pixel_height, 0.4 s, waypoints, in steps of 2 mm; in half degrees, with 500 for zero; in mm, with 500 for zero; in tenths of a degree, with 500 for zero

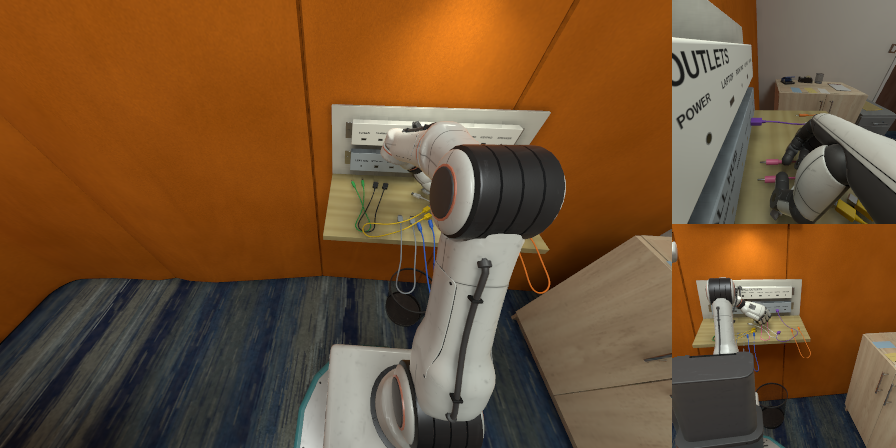R 376 518 632, 30 86 41, 87 -8 -48, 4, tips 25 48 155, 26 85 157, 9 62 105, -14 57 94, -31 55 85. Base. Camera 1418, 0 74 67, 100 0 0

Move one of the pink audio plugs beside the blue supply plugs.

R436194437504510515501t500500500i500500500m500500500r500500500l500500500
